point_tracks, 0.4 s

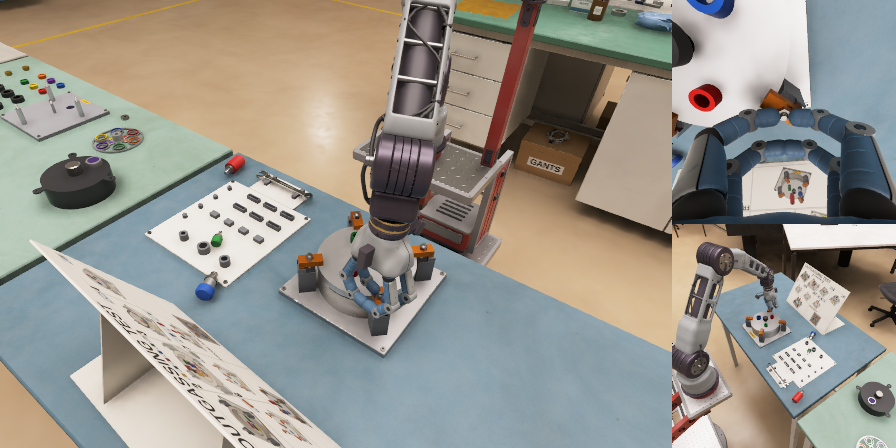R 58 129 746, -11 81 57, 71 47 -53, 7, tips 20 -11 130, 18 13 131, -18 5 129, -18 -5 129. Base. Camera 665, 2 -77 -64
0: (383.6, 244.0, 0.677)
1: (364.4, 297.6, 0.753)
2: (377.1, 307.0, 0.738)
3: (0.020, -0.011, 0.130)
4: (0.018, 0.013, 0.131)
5: (-0.018, 0.005, 0.129)
6: (-0.018, -0.005, 0.129)
base: (0.000, 0.000, 0.000)

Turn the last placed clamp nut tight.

0: (382.8, 243.3, 0.682)
1: (367.0, 290.5, 0.767)
2: (366.3, 299.7, 0.752)
3: (0.018, 0.008, 0.116)
4: (0.018, -0.017, 0.107)
5: (-0.018, -0.020, 0.108)
6: (-0.018, 0.020, 0.107)
